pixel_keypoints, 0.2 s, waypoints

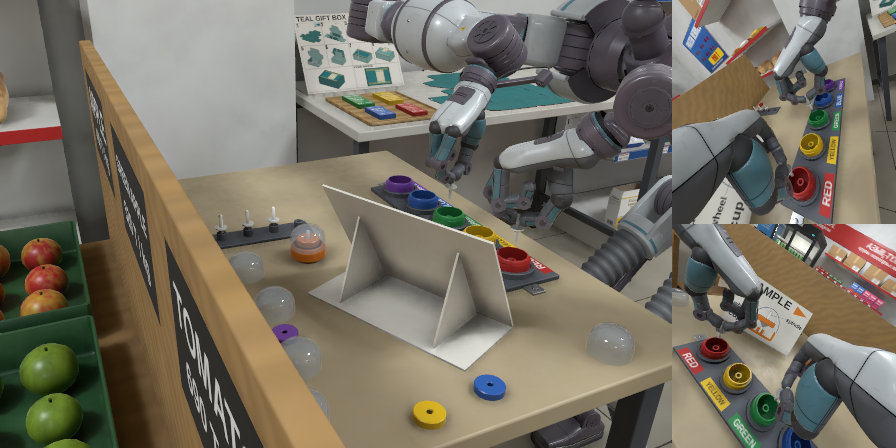R 193 -72 1069, -9 93 35, -70 19 -69, 0, tips 24 46 132, 28 67 135, 9 55 79. L 266 1 928, -11 88 46, 90 29 -33, 0, tips 24 -46 133, 28 -67 135, 9 -55 79. Base. Camera 477, 1 -90 -43

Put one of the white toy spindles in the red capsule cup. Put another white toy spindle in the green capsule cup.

R622341504614443504608446504t501504498i501496498m500500500 L697395503684510503671504503t501496498i501504498m500500500 B500500500
